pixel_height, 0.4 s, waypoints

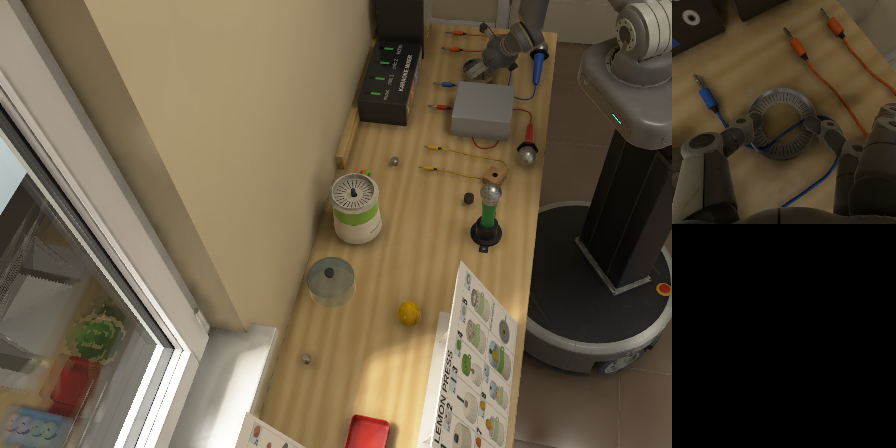R 291 1566 1663, -36 82 45, 76 -2 65, 56, tips 0 -41 175, 30 123 159, 0 38 177, -30 125 157. Base. Camera 1595, -9 82 57, 99 11 0

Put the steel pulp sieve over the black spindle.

R480061048500500500527t500486501i500502498m500515501r500500500
